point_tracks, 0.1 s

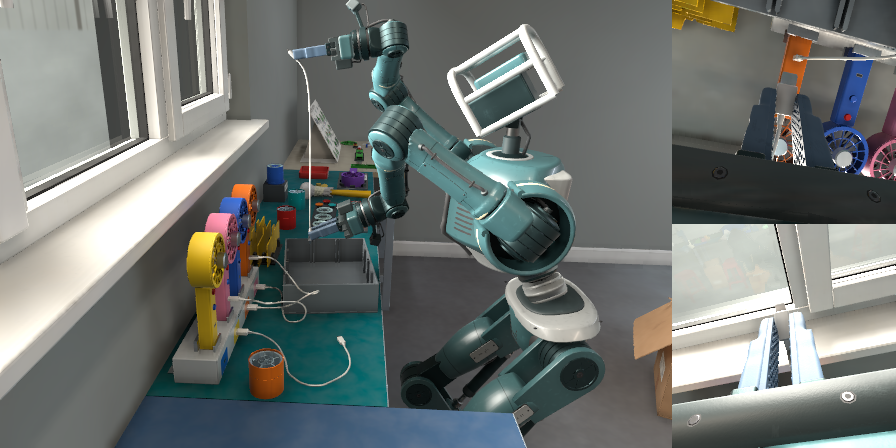R -81 -375 1182, -99 11 12, 7 -34 94, 11. L -53 22 1324, -93 35 13, 0 36 -93, 15. Base. Camera 631, 2 -94 -34
0: (352.3, 44.7, 1.168)
1: (297.5, 53.3, 1.168)
2: (299.4, 52.7, 1.197)
10: (358.8, 214.9, 1.308)
11: (313.2, 234.6, 1.307)
12: (313.7, 229.3, 1.340)
base: (0.000, 0.000, 0.000)

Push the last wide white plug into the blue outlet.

0: (352.1, 49.1, 1.188)
1: (298.6, 58.4, 1.194)
2: (299.9, 58.0, 1.213)
10: (360.1, 215.3, 1.279)
11: (315.0, 237.3, 1.288)
12: (315.2, 234.1, 1.307)
